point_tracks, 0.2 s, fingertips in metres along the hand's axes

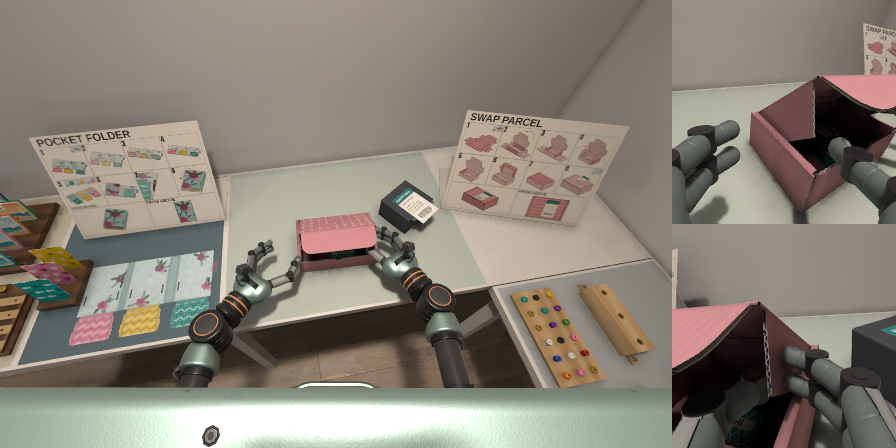R 104 29 763, -48 -63 61, 88 -32 36, 0, tips 0 -8 146, 12 6 146, -12 8 146. L -137 77 720, 49 -61 62, 87 34 -35, 72, tips 0 45 146, 12 -43 147, -12 -44 147. Base. Head 0 56. Camera 1545, 0 -56 -83
0: (401.4, 265.9, 0.690)
1: (370.5, 235.0, 0.759)
2: (376.7, 232.5, 0.766)
3 thumb: (0.000, -0.008, 0.146)
4 index: (0.012, 0.006, 0.146)
5 middle: (-0.012, 0.008, 0.146)
10: (249.0, 289.0, 0.645)
11: (295.8, 260.2, 0.704)
12: (266.8, 246.7, 0.736)
13 thumb: (0.000, 0.045, 0.146)
14 index: (0.012, -0.043, 0.147)
15 middle: (-0.012, -0.044, 0.147)
base: (0.000, 0.000, 0.000)
head: (0.001, 0.979)

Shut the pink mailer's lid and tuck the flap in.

0: (401.4, 265.9, 0.690)
1: (370.4, 235.1, 0.760)
2: (376.6, 232.6, 0.767)
3 thumb: (0.000, 0.008, 0.138)
4 index: (0.012, -0.005, 0.142)
5 middle: (-0.012, -0.003, 0.142)
10: (238.3, 279.3, 0.638)
11: (293.1, 260.4, 0.690)
12: (262.2, 238.8, 0.734)
13 thumb: (0.000, 0.054, 0.146)
14 index: (0.012, -0.053, 0.147)
15 middle: (-0.012, -0.052, 0.146)
base: (0.000, 0.000, -0.001)
